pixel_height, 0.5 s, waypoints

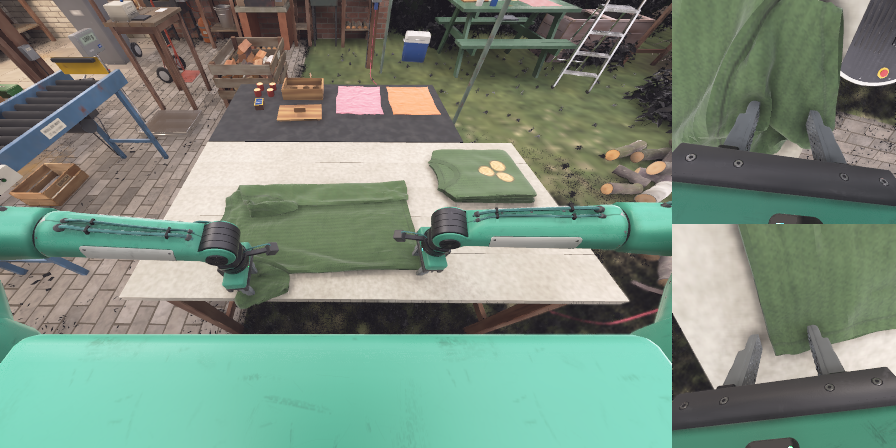R 245 606 296, 0 100 9, 0 -9 100, 51. L -237 604 237, 0 100 1, 9 1 -100, 52. Base. Head 0 54. Camera 627, 0 81 58, 100 0 0

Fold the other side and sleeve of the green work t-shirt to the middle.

R417262014 L251281015 B500500500 E500499
